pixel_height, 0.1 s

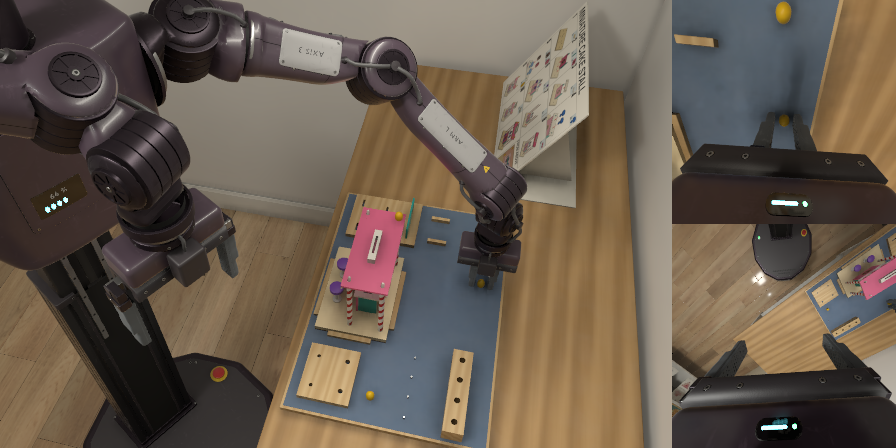R -176 594 402, 0 100 0, 70 0 72, 110. L 271 1087 767, 0 100 0, 97 0 -24, 26. Base. Camera 1114, -2 76 65, 100 2 0

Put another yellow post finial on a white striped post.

L480280027500500499474 B500500500
